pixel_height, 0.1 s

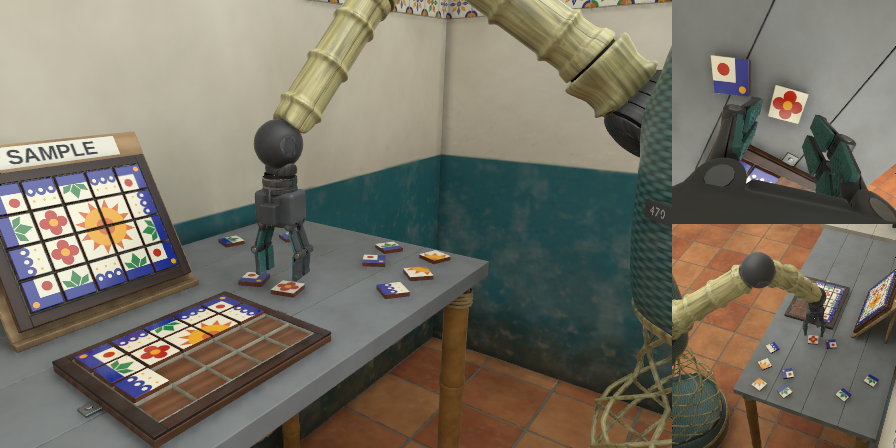R -105 352 921, -1 100 -1, 92 1 -40, 64. Base. Camera 410, 0 28 96, 100 1 0

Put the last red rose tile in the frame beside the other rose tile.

R285268047501499499500 B500500500
